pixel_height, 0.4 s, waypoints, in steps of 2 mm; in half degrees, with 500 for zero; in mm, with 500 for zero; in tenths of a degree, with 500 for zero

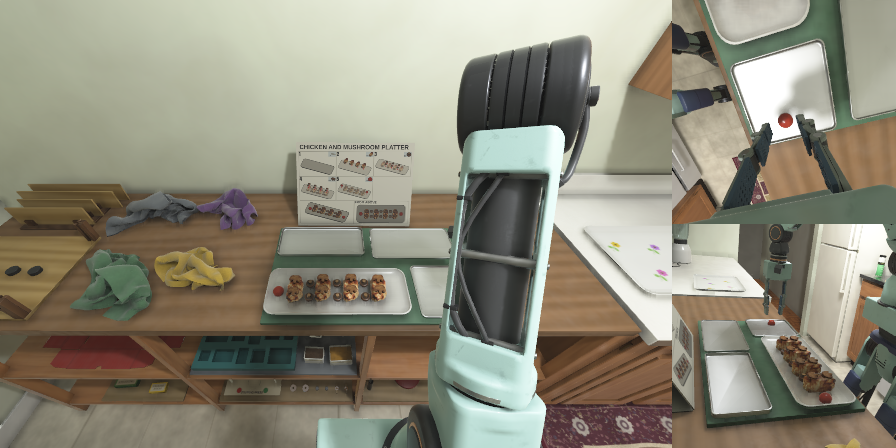R 354 605 421, -1 100 -1, 0 1 100, 44. Base. Camera 1569, 0 68 73, 100 0 0

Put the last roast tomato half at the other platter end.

R465283474500500499500 B500500500
